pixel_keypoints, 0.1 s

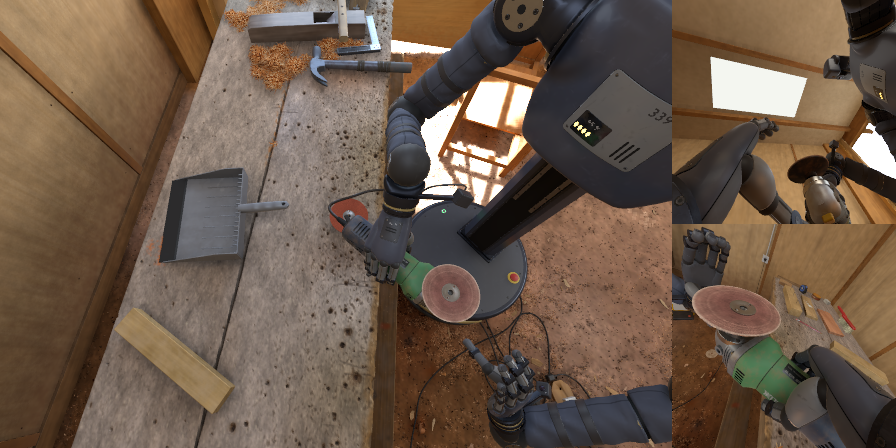R 125 87 671, 17 51 84, -44 81 -40, 41, tips 27 19 124, 19 78 125, 3 72 126, -13 68 122, -28 86 110. L 267 217 571, -53 -84 13, -10 21 97, 96, tips 15 27 115, 21 -120 115, 4 -121 116, -13 -121 112, -29 -118 91. Camera 793, -1 -38 -92

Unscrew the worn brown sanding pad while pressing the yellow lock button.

R559519493564545490556574500t496554471i501464488m501482493r501492498l500500500 L685772505630671505666687506t500500500i500500500m500500500r500500500
